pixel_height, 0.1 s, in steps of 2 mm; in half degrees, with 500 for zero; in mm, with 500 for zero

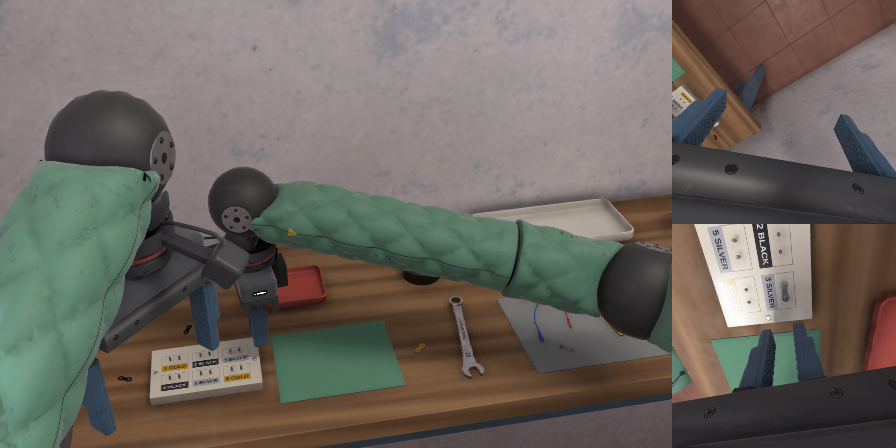R -135 705 851, 0 100 1, -28 -1 96, 20. L -169 456 499, 0 100 0, -58 0 -81, 110. Camera 1515, -2 53 85, 100 4 0

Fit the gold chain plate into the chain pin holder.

R296325407500484500500 L156373530500500500500
